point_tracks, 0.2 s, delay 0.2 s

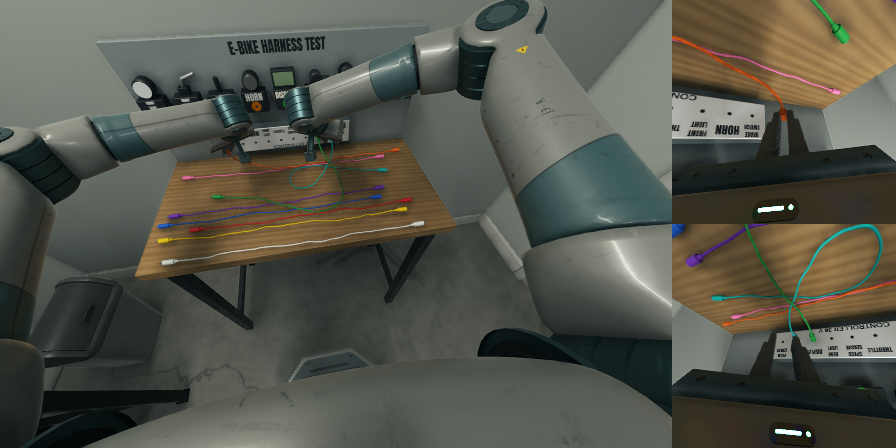R -15 -275 727, 21 -12 97, -95 -25 18, 28. L -362 -248 737, -48 0 88, -74 55 -40, 12. Base. Camera 554, 0 -59 -81
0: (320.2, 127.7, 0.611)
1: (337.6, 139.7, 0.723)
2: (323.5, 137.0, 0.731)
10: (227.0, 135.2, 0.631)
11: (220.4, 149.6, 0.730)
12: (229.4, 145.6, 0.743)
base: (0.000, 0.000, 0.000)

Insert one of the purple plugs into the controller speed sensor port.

0: (325.6, 139.1, 0.597)
1: (350.2, 153.7, 0.695)
2: (337.9, 147.8, 0.713)
10: (232.0, 134.0, 0.617)
11: (231.5, 145.8, 0.726)
12: (237.7, 143.9, 0.732)
